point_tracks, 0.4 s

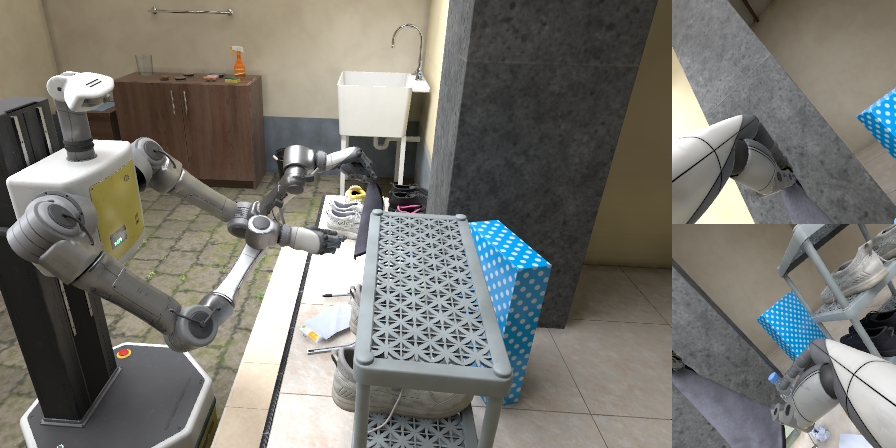R 6 35 1437, 72 -4 70, 67 34 -66, 12, tips 15 31 134, 17 70 136, 7 47 81, -10 44 72. L 108 -140 1460, 75 57 33, -66 69 30, 0, tips 17 -41 135, 18 -55 135, 7 -48 68, -11 -46 60. Camera 972, 2 -89 -45
0: (306.4, 237.1, 1.353)
1: (333.4, 232.8, 1.447)
2: (340.5, 236.6, 1.426)
3: (0.015, 0.031, 0.134)
4: (0.017, 0.070, 0.136)
5: (0.007, 0.047, 0.081)
6: (-0.010, 0.044, 0.072)
10: (341.1, 152.1, 1.420)
11: (368.6, 179.1, 1.463)
12: (373.1, 174.3, 1.457)
13: (0.017, -0.041, 0.135)
14: (0.018, -0.055, 0.135)
15: (0.007, -0.048, 0.068)
16: (-0.011, -0.046, 0.060)

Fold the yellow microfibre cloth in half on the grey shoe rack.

3: (0.016, 0.031, 0.134)
4: (0.016, 0.071, 0.136)
6: (-0.010, 0.044, 0.071)
10: (340.5, 149.3, 1.413)
11: (368.2, 176.4, 1.456)
12: (372.7, 171.6, 1.450)
13: (0.022, -0.076, 0.118)
14: (0.025, -0.022, 0.117)
16: (-0.011, -0.046, 0.061)
